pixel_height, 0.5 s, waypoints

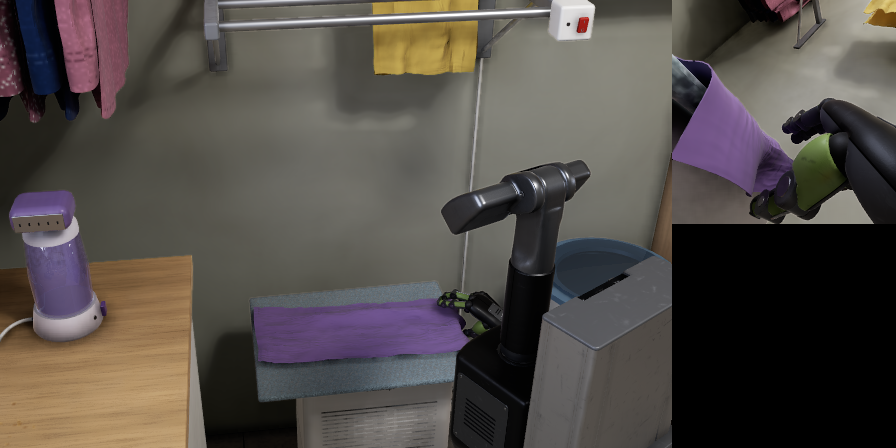R 258 1128 1537, -73 53 43, -46 -85 28, 75, tips 16 4 113, 25 95 111, 7 95 114, -13 46 64, -26 44 58. Camera 1149, 0 50 87, 100 1 0

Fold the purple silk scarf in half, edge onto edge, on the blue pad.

R455307044500492500501t500500500i500500500m500501500r500500500l500500500
